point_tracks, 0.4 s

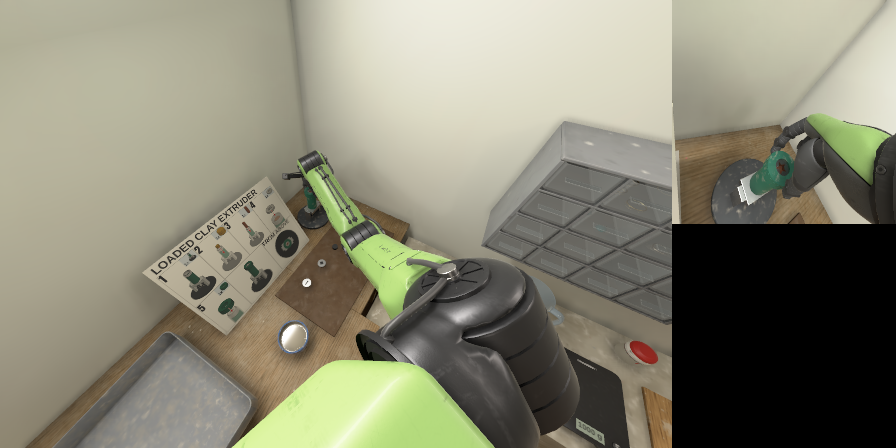R -97 -129 865, 0 62 78, -12 -78 62, 16, tips -4 25 125, 35 66 125, 6 45 69, -10 42 62. Base. Head -38 52. Camera 754, 0 -62 -78
0: (307.0, 163.9, 0.771)
1: (310.1, 192.8, 0.854)
2: (309.7, 186.5, 0.876)
3: (-0.004, 0.025, 0.125)
4: (0.035, 0.066, 0.125)
5: (0.006, 0.045, 0.069)
6: (-0.010, 0.042, 0.062)
base: (0.000, 0.000, 0.000)
head: (-0.666, 0.900)

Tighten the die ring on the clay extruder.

0: (307.0, 163.9, 0.771)
1: (310.1, 192.0, 0.857)
2: (309.7, 187.3, 0.873)
3: (0.014, 0.037, 0.122)
4: (0.022, 0.052, 0.120)
